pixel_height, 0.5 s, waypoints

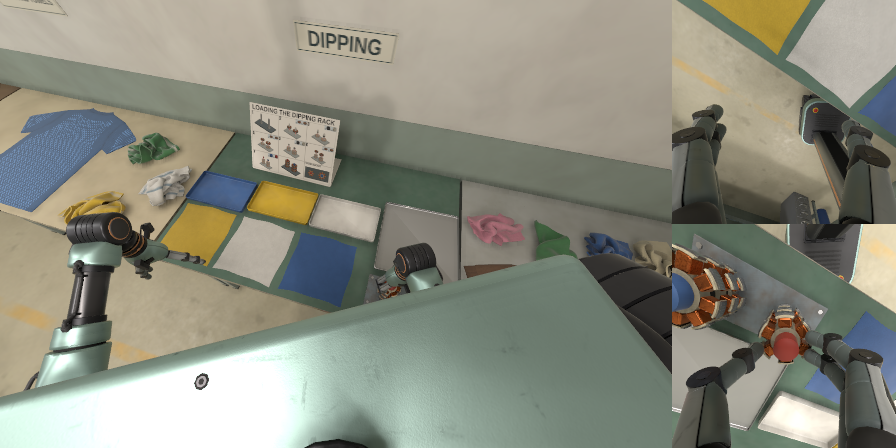R 186 733 180, 0 100 0, -97 0 -24, 45, tips 0 -31 146, 12 31 147, -12 30 147. L -478 641 209, 0 100 0, 97 0 23, 126, tips 0 75 145, 12 -74 147, -12 -74 147. Base. Camera 874, 0 88 48, 100 0 0

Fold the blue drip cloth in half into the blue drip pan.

R393282157500500500505t500498500i500503500m500503500 L173266233 B500500500
